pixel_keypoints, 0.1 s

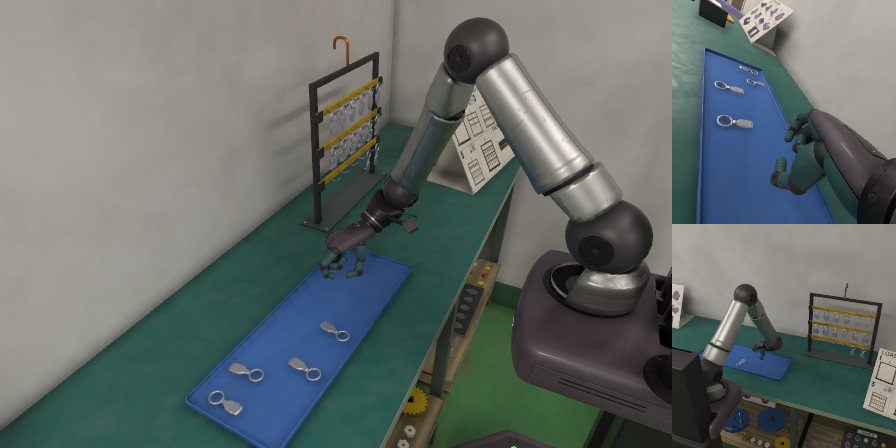R 7 122 1033, -18 91 37, -90 -1 -43, 15, tips 17 26 107, 18 68 107, 6 43 74, -10 40 66, -22 40 59. Base. Camera 1496, -1 -84 -54

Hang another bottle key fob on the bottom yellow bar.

R498543437500609461485620451t500499500m499500500r500500500l500500500 B500500500
